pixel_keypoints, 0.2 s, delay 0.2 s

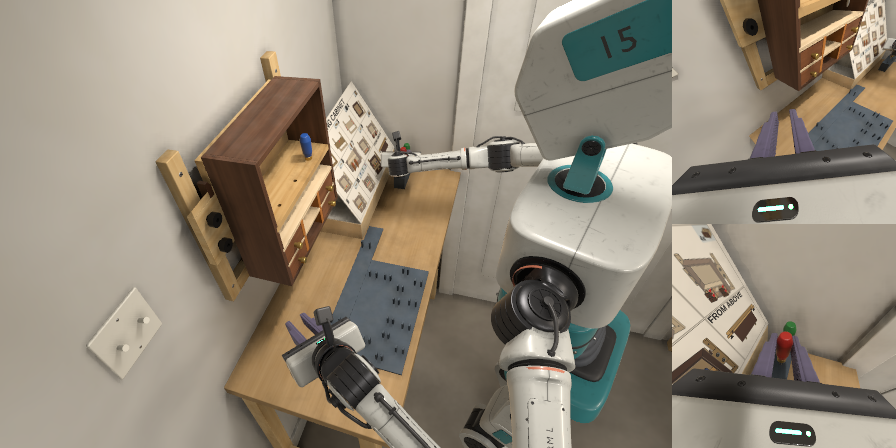R 244 -256 1553, 20 -30 93, 98 4 -20, 25. L -74 199 851, -39 -10 92, 85 -44 31, 22. Base. Camera 1040, -11 -70 -70

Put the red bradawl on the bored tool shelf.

R564386479563379479568379482 L483681500 B500500500
